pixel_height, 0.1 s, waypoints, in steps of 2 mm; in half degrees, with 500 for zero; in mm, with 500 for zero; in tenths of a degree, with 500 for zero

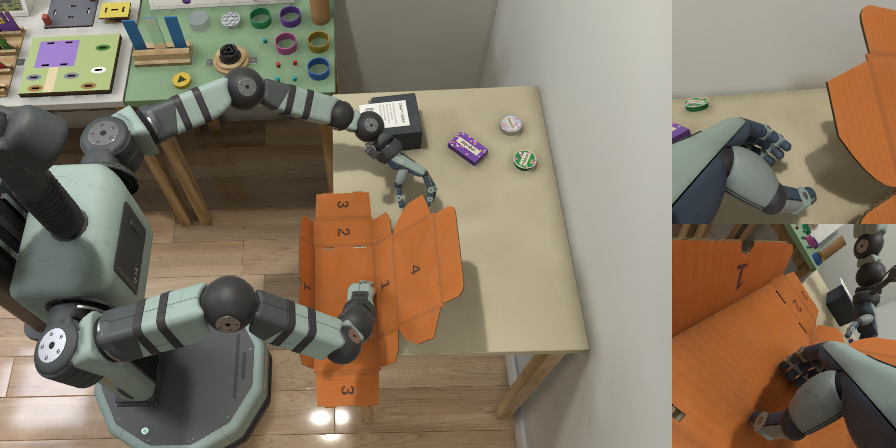R -22 1341 499, 8 100 0, 5 -1 100, 53, tips 15 8 104, 18 75 105, 3 73 105, -10 74 102. L 109 1302 740, 2 61 -79, -100 1 -2, 46, tips 13 -10 104, 17 -68 105, 3 -69 105, -10 -69 102. Base. Camera 2155, -5 88 47, 100 5 0

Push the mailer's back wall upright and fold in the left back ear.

R359311402499501500501t497499500i499498500m500500500r500500500 L408214419501500501501t500500500i500500500m500501500r500500500 B501500500
